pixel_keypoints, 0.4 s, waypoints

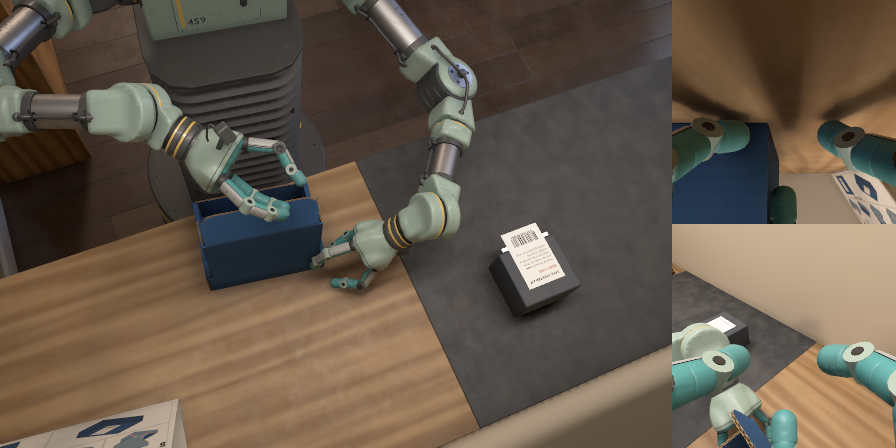R -73 -37 933, 85 50 15, -52 85 13, 48, tips 0 -32 147, 28 16 147, -28 16 147. L -15 81 1223, -76 40 50, 50 86 7, 49, tips 0 32 147, 28 -16 146, -27 -16 147. Base. Camera 2024, 6 -39 -92

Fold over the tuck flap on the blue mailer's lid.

R376397529459430527437485527i500500500m500500499 L542525500501587500481537500t500500500i500500500m499500500 B500500500
